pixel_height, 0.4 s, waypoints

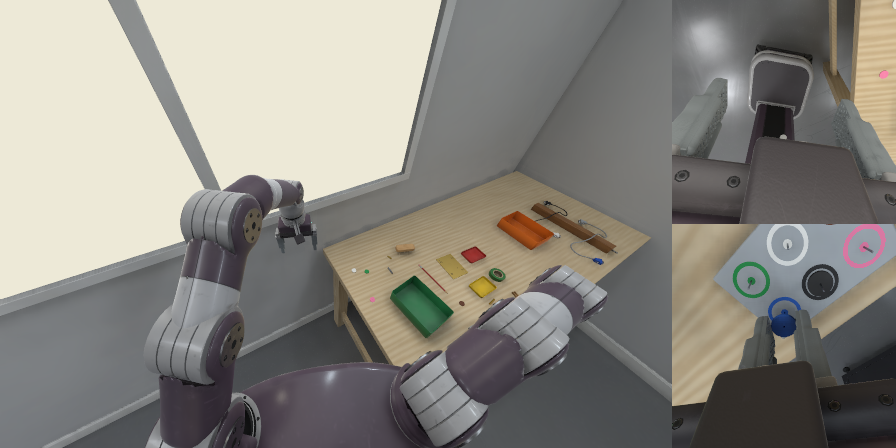R 561 857 276, -1 100 -1, 99 0 -12, 21. L -124 583 475, 0 100 0, 99 0 13, 94. Base. Camera 906, 0 71 71, 100 0 0

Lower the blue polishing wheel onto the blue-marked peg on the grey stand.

R492338045500500500494 L298245323 B500500500
